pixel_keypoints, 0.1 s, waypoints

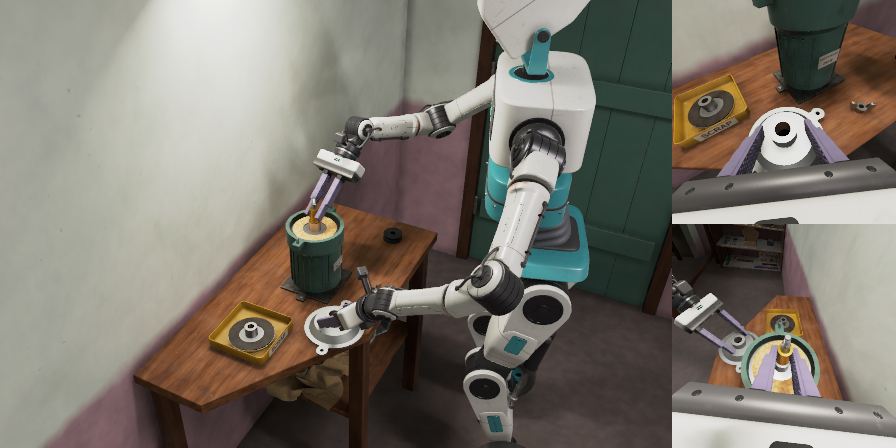R -57 -27 1803, -46 88 -11, -79 -35 50, 24. L -3 235 1751, -45 22 86, 78 -37 50, 74. Base. Camera 1252, -1 -82 -58

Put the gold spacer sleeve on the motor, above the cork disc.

R498425500490492495465476506 L520628500506628494489642506 B499500500
